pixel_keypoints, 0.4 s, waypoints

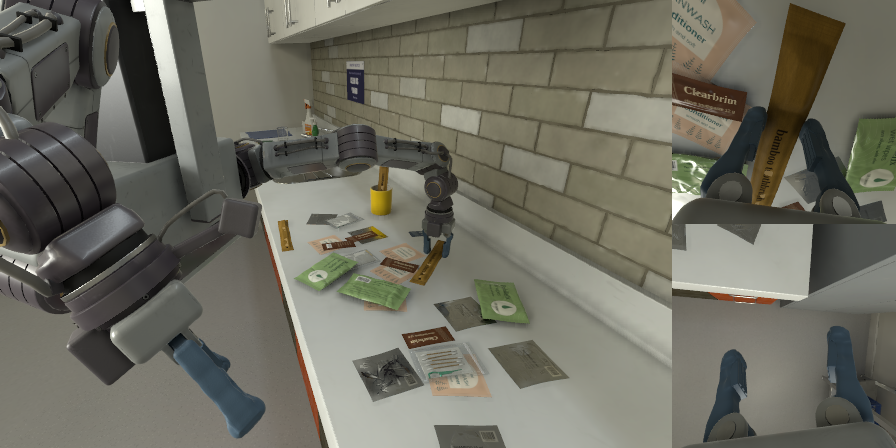R -82 120 267, 52 80 31, 52 0 -86, 72. L 262 67 942, 6 89 45, 86 18 -48, 31. Base. Camera 531, -4 -91 -42

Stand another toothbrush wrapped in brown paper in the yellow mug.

R274556501 L582400525590454560575451551 B500500500
